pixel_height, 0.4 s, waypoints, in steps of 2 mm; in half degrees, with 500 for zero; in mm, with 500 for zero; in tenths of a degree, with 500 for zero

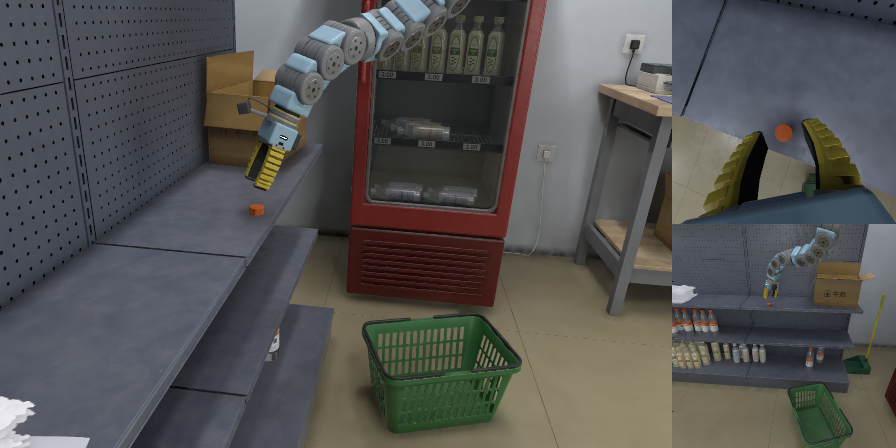R -156 343 1076, -39 91 -17, -42 0 91, 48. Base. Camera 1168, 1 37 93, 100 -4 0

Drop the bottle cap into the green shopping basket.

R252206385500500500499 B500500500
